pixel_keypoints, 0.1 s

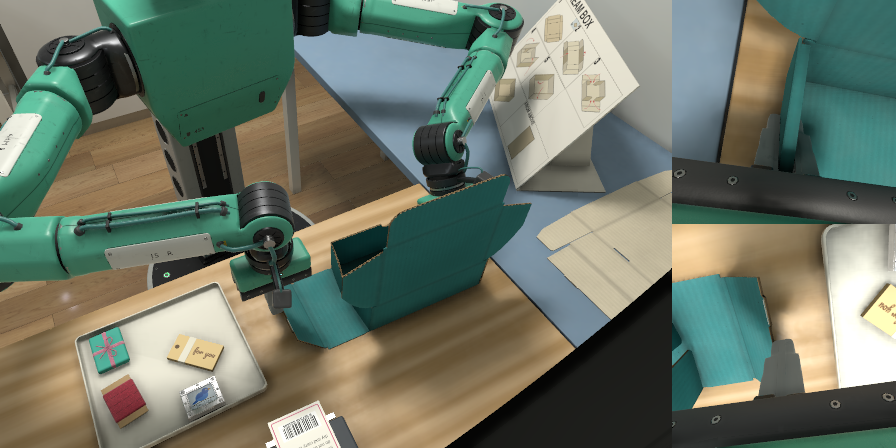R -98 131 849, -2 68 73, -90 31 -31, 0. L 233 52 979, 25 93 28, -89 33 -30, 9. Base. Camera 1585, 1 -67 -74

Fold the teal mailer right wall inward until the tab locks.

R443544506459607508447614510 L609455508618548505627542503 B500500500
